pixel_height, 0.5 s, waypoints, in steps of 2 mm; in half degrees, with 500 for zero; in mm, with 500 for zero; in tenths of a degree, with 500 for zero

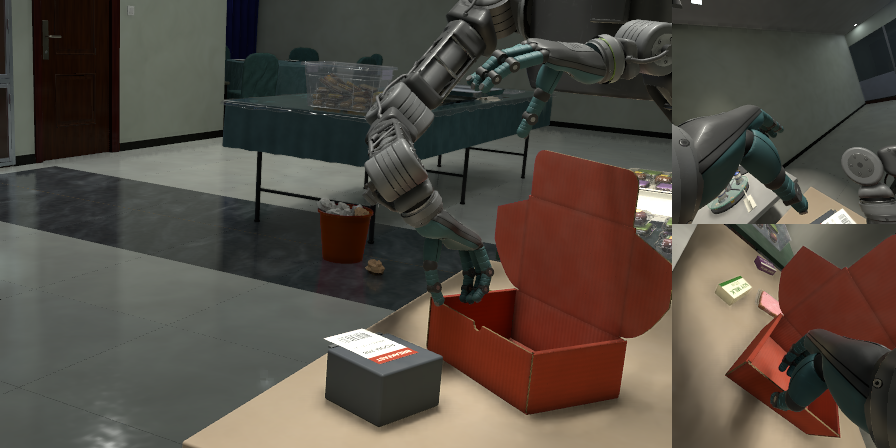R 206 400 1279, 9 98 -20, 89 1 45, 35, tips 15 22 124, 21 71 126, 4 72 125, -12 72 122. L 229 94 1166, -63 78 -3, 69 57 44, 96, tips 15 12 123, 21 -106 124, 4 -106 125, -13 -107 122. Base. Camera 1312, 1 23 97, 100 -6 0

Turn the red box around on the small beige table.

R451304448500500500489t501511498i500493499m500497499r500497500 L500104609i500500500m500500500 B499500500
